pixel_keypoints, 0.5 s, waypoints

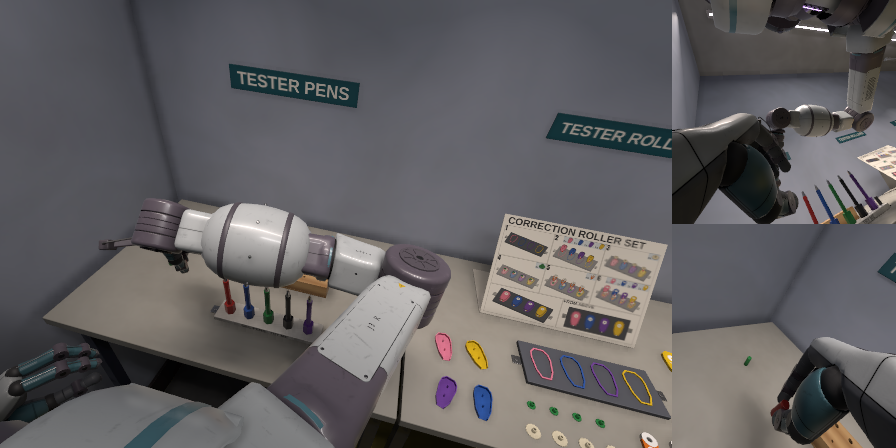R -370 90 793, -11 73 67, -20 -68 71, 2, tips 22 41 153, 25 71 155, 9 56 79. L -470 280 616, 71 -12 69, -28 86 43, 30, tips 22 -33 154, 30 -83 155, 6 -84 154. Base. Camera 1598, 8 -80 -60

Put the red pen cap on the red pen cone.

R378485456384547462384540456t501506498i501494498m500499500 L163765500254732502253704498t500500500i500500500m500500500 B500500500
